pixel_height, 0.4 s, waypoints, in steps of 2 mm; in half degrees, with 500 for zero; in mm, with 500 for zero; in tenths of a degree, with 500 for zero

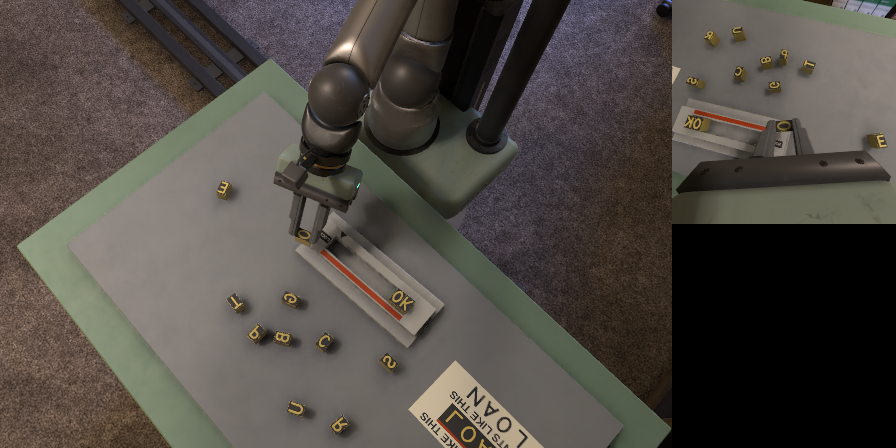R -46 798 306, -22 85 -49, -91 0 41, 23. Base. Camera 1747, 0 93 37, 100 0 0

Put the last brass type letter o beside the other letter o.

R342250477499433500477
